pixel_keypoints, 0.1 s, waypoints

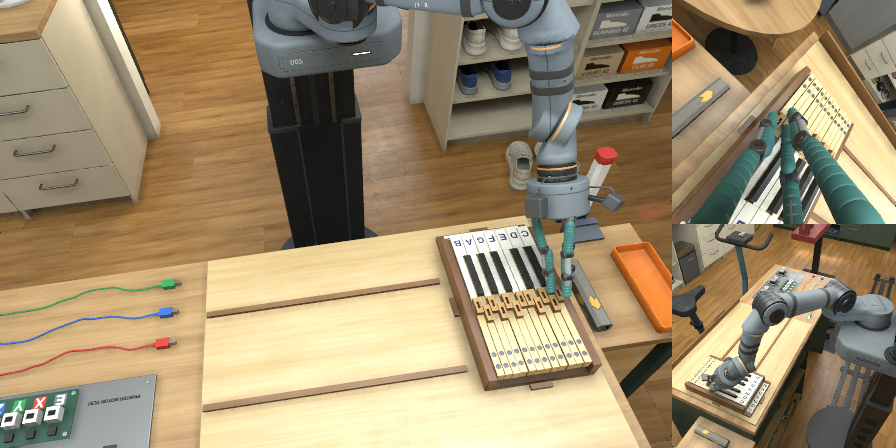R 412 113 907, 14 96 23, 5 22 -97, 20. Camera 893, -7 -63 -77

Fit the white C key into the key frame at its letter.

R721494496
